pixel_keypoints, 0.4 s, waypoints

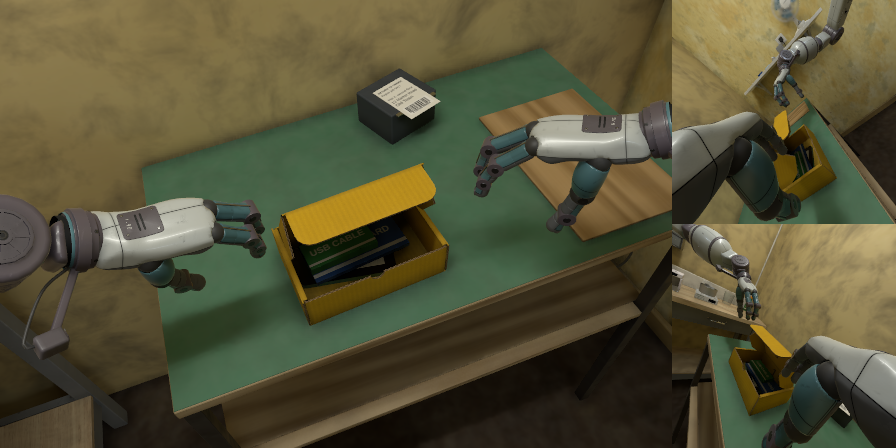R 246 -33 694, -29 57 77, -88 -48 2, 89, tips 21 -2 154, 30 107 155, 6 107 155. L -144 49 654, 29 34 90, -84 55 6, 68, tips 21 -14 153, 30 -102 155, 6 -103 154. Base. Camera 710, -10 -63 -77

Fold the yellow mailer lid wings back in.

R708277592686411553629379522t500512500i500496500m500495500 L324443591371547544419477536t500500500i499501500m500500500
